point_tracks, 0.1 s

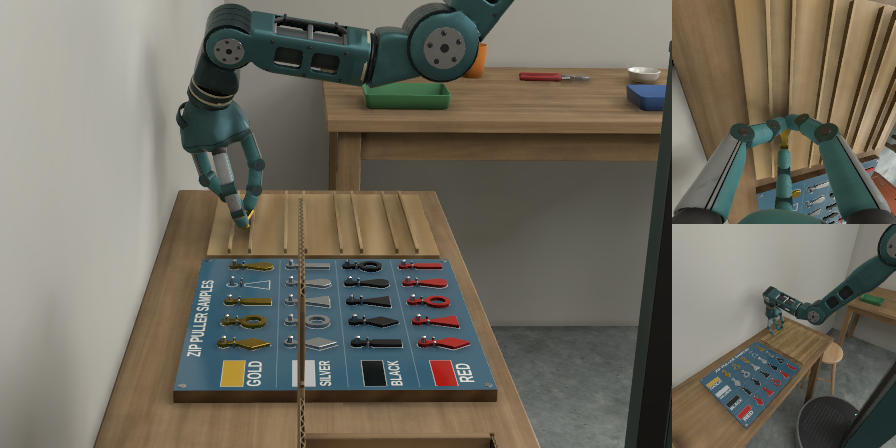R -131 -29 1494, 27 88 39, 87 -5 -49, 25, tips 0 -4 152, 8 5 154, -43 25 153. Base. Camera 1302, 2 -95 -33
0: (212.0, 121.8, 1.447)
1: (226.1, 202.9, 1.505)
2: (253.4, 201.0, 1.482)
3: (0.000, -0.004, 0.152)
4: (0.008, 0.005, 0.154)
5: (-0.043, 0.025, 0.153)
base: (0.000, 0.000, 0.000)

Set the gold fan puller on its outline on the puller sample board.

0: (211.8, 116.3, 1.444)
1: (230.4, 197.4, 1.499)
2: (248.9, 196.1, 1.483)
3: (0.000, -0.002, 0.151)
4: (0.001, 0.000, 0.150)
5: (-0.038, 0.022, 0.152)
